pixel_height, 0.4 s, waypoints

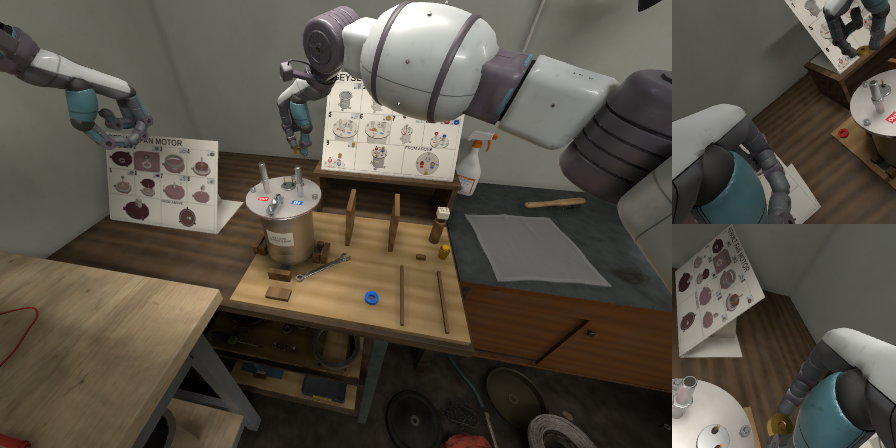R -94 257 621, -1 100 1, -62 -1 79, 11, tips 22 35 153, 23 79 155, 9 55 79. L -413 205 492, 0 100 0, -37 0 -93, 0, tips 24 -48 133, 28 -64 135, 9 -55 85. Base. Head 11 40. Camera 576, 0 64 77, 100 0 0

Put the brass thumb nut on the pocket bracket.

R291145330499553500489t501508498i501492498m500500500 L130145371500500500500t500498499i500501500m500500500 B500500500
